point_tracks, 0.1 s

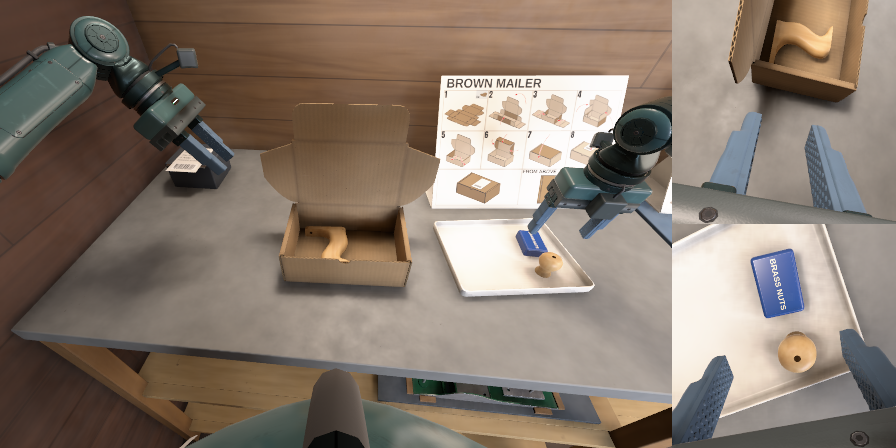R 406 8 535, 1 64 77, 99 9 -9, 80. L -199 -111 514, 60 60 53, -4 69 -73, 34. Base. Head 0 43. Camera 475, 0 -73 -68
0: (605.7, 177.4, 0.442)
1: (530.7, 225.0, 0.540)
2: (589.4, 230.0, 0.530)
10: (157.3, 102.3, 0.450)
11: (215.4, 167.3, 0.494)
12: (225.4, 150.9, 0.533)
base: (0.000, 0.000, 0.000)
head: (0.000, 0.752)

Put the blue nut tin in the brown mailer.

0: (592.3, 177.5, 0.470)
1: (528.7, 223.2, 0.566)
2: (573.2, 227.1, 0.559)
